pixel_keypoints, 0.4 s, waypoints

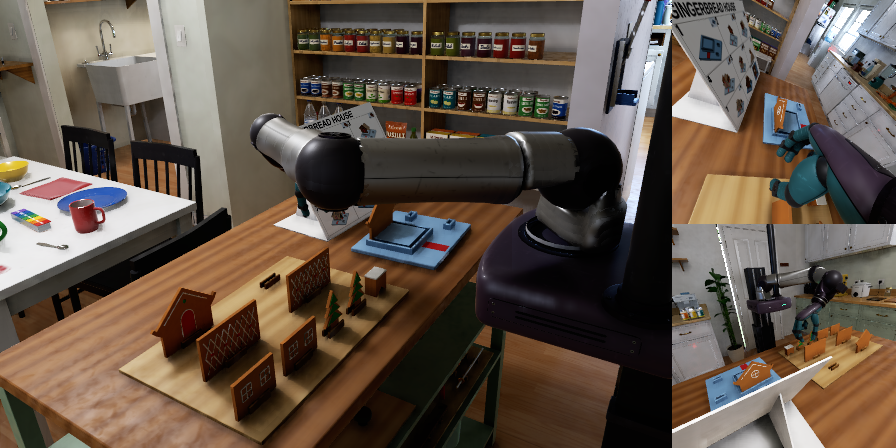R -45 -35 1206, -4 83 55, 81 -30 50, 32, tips 15 23 125, 24 70 125, 6 70 125, -10 40 66, -22 39 59. Base. Camera 629, -4 -91 -41

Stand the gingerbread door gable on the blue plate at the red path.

R445415450438505434451486454t500500500i500500500m500500500r500499499l500500500 B500500500
